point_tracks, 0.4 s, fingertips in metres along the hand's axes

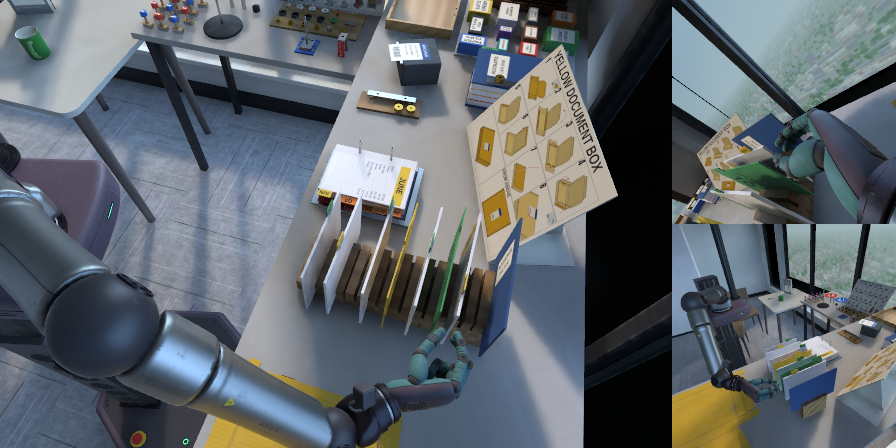R 179 183 703, 40 -70 59, 92 33 -23, 9, tips 15 35 124, 23 59 125, 6 59 125, -10 40 66, -21 39 59. Base. Camera 882, -2 -54 -84
0: (425.7, 408.1, 0.631)
1: (437.8, 333.6, 0.706)
2: (455.3, 340.6, 0.699)
3 thumb: (0.015, 0.035, 0.124)
4 index: (0.023, 0.059, 0.125)
5 middle: (0.006, 0.059, 0.125)
6 ring: (-0.010, 0.040, 0.066)
7 little: (-0.021, 0.039, 0.059)
base: (0.000, 0.000, 0.000)

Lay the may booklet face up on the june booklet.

0: (428.4, 399.2, 0.636)
1: (439.9, 326.6, 0.712)
2: (457.4, 333.5, 0.706)
6 ring: (-0.010, 0.040, 0.067)
